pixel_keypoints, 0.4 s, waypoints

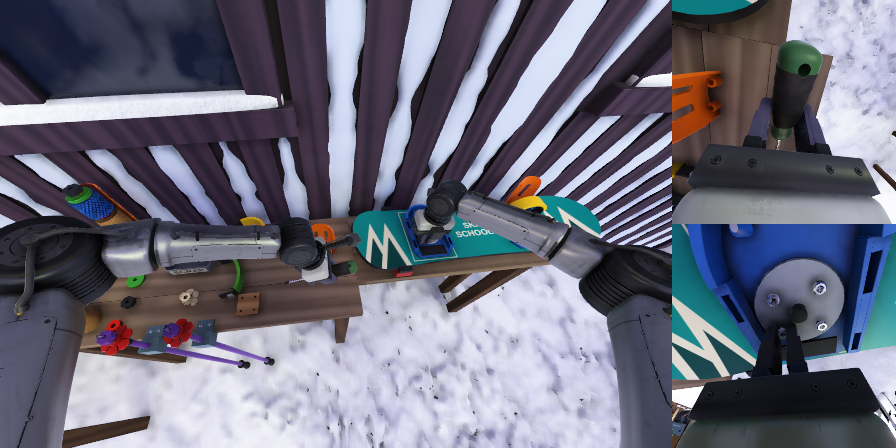R 272 39 699, -1 59 81, 100 -2 3, 10. L -20 124 584, 34 51 79, 10 81 -57, 31. Base. Head -6 55. Camera 661, 0 -57 -82

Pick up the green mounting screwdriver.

R602484501585520499591519501 L461494478497528473497517443 B500500500
